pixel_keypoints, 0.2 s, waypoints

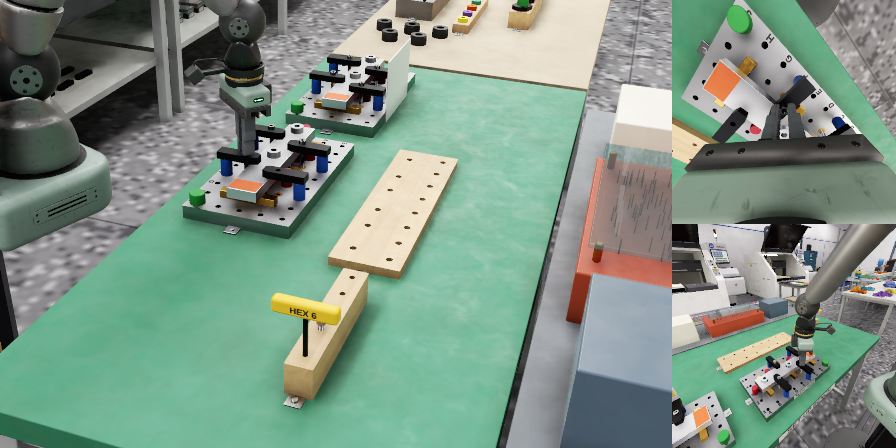R -159 -138 1515, -3 86 50, -50 -45 74, 10. Base. Camera 1547, 3 -87 -50

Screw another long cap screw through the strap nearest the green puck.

R407286499414390496404375503 B500500500
